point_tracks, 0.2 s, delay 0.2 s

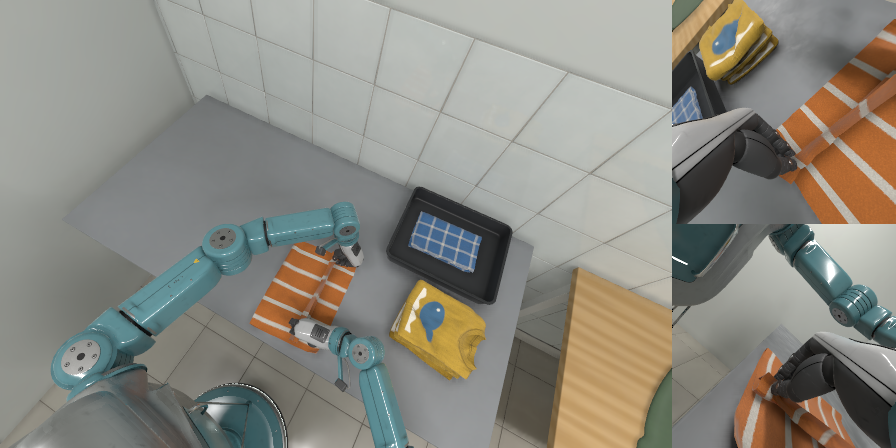R -107 292 828, -46 25 85, -78 -57 -25, 0, tips 14 39 125, 19 52 125, 4 49 126. L 6 110 935, -46 25 85, -78 -57 -25, 0, tips 14 -39 125, 20 -52 126, 4 -50 125. Base. Camera 1692, 7 -47 -88
0: (312.9, 333.2, 0.726)
1: (298.4, 332.5, 0.831)
2: (292.4, 329.0, 0.826)
3: (0.014, 0.039, 0.125)
4: (0.019, 0.052, 0.125)
5: (0.004, 0.049, 0.126)
10: (357.7, 252.2, 0.833)
11: (334.6, 257.2, 0.932)
12: (339.7, 260.7, 0.937)
13: (0.014, -0.039, 0.125)
14: (0.020, -0.052, 0.126)
15: (0.004, -0.050, 0.125)
base: (0.000, 0.000, 0.000)

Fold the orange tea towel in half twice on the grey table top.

0: (314.9, 335.2, 0.734)
1: (299.6, 333.7, 0.839)
2: (293.7, 330.2, 0.833)
3: (0.017, 0.061, 0.116)
4: (0.019, 0.039, 0.120)
5: (0.005, 0.042, 0.122)
10: (359.3, 254.7, 0.841)
11: (335.8, 258.8, 0.940)
12: (340.8, 262.3, 0.946)
13: (0.017, -0.059, 0.117)
14: (0.019, -0.037, 0.120)
15: (0.004, -0.045, 0.122)
